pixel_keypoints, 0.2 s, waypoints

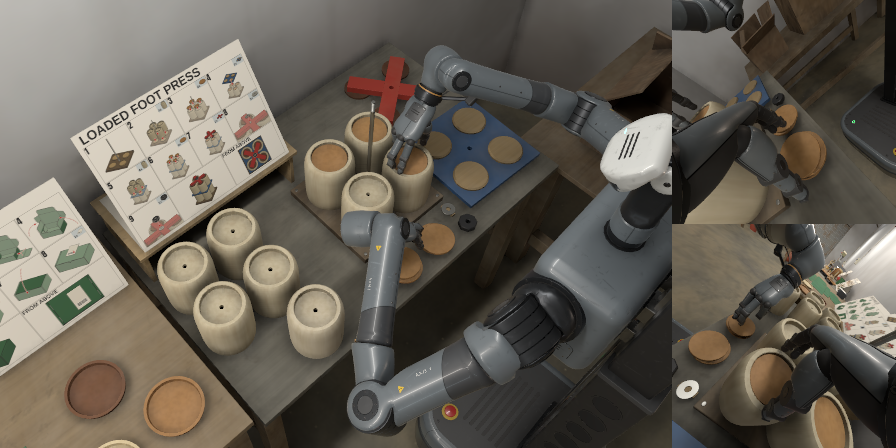R 176 -167 1541, -1 54 84, -66 63 -41, 86, tips 16 -4 124, 28 100 125, 6 99 124, -13 42 56. L 147 69 1507, 1 53 85, -79 52 -31, 94, tips 17 9 123, 29 -101 125, 6 -103 124, -13 -40 67. Base. Camera 1399, 0 -53 -84

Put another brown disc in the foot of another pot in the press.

R584333488593365490563407488t501496500i500502500m500504500r500499506 L570503511548561512583525510t500500500i500499500m500501500r500500499 B500500500
